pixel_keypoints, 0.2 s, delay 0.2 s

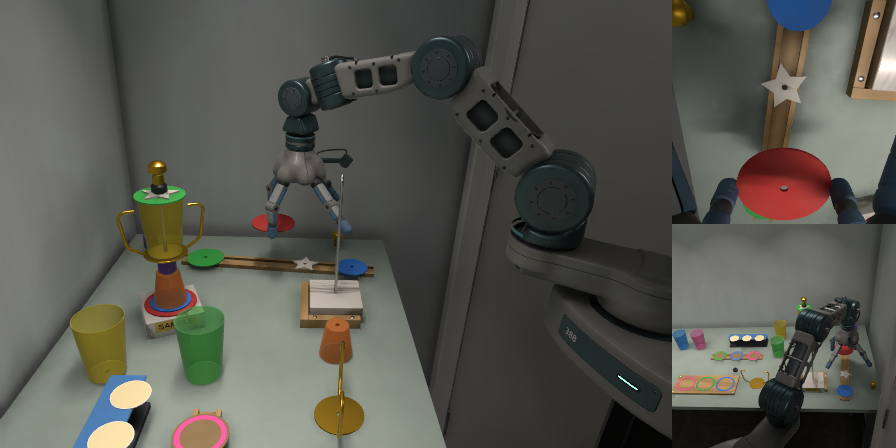R -82 -9 1052, -6 91 42, -62 29 -73, 160, tips 0 -126 136, 130 0 132, 0 76 159, -76 0 159. Base. Camera 553, 5 -91 -41

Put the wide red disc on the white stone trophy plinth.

R490357434518431434452458440t500500500i500500500m500499500r501500500 B500500500
